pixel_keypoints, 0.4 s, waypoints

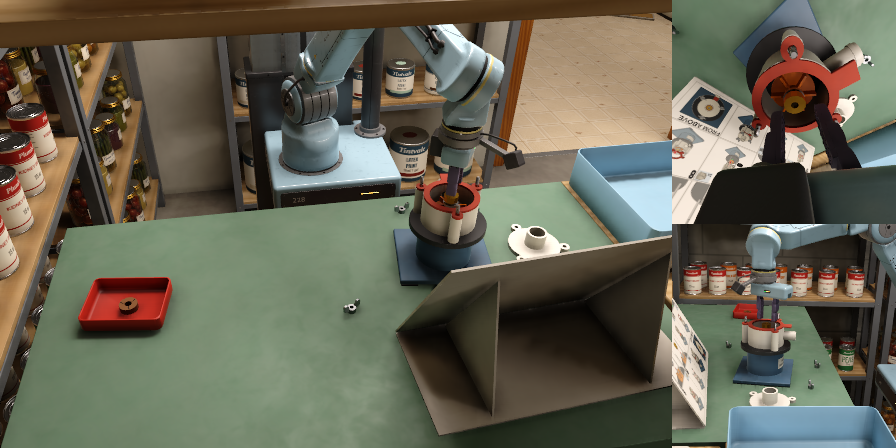R 194 -62 994, -1 80 61, 38 -56 74, 31. Base. Camera 721, 1 -79 -61

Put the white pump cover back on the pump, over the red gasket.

R670348511654460502659427518 B500500500
